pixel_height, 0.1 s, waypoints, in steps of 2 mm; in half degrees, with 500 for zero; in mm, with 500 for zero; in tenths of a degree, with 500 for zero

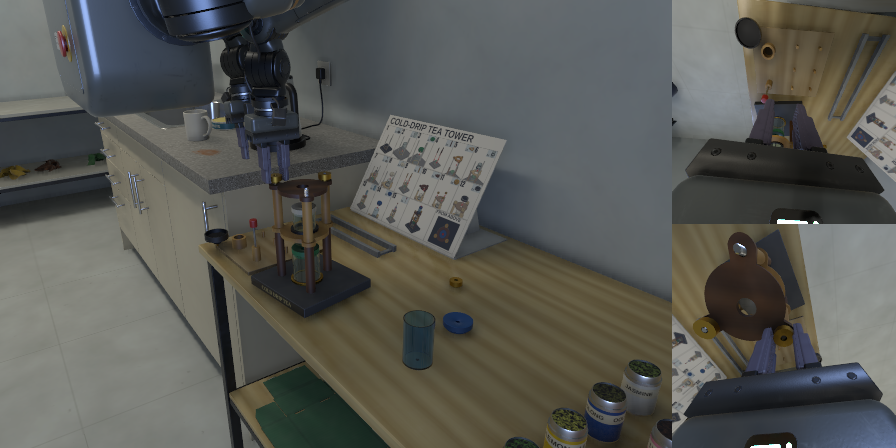R -130 303 1007, 0 100 0, -89 0 -46, 27. L -202 306 1200, 8 98 -15, 88 0 47, 28. Base. Camera 1312, -1 38 93, 100 2 0

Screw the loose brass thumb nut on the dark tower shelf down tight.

R274174505500524500496 L253152503501501500500 B500500500
